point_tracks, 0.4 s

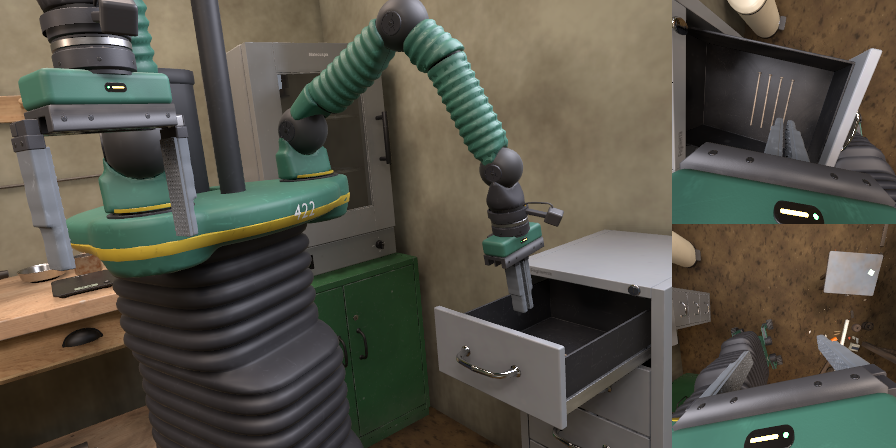R -188 13 430, 11 98 18, -59 21 -78, 110. L 350 148 884, 24 94 24, -81 33 -48, 7. Base. Camera 480, -11 -98 -17
0: (102.5, 102.1, 0.409)
1: (188.0, 222.0, 0.480)
2: (53.4, 255.4, 0.379)
10: (512.1, 242.7, 0.855)
11: (517.2, 305.1, 0.878)
12: (526.1, 299.2, 0.891)
base: (0.000, 0.000, 0.000)

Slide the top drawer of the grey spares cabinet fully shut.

0: (101.5, 102.2, 0.409)
1: (187.4, 222.1, 0.480)
2: (52.5, 255.5, 0.379)
10: (477.5, 239.6, 0.805)
11: (485.8, 304.6, 0.832)
12: (496.1, 297.2, 0.845)
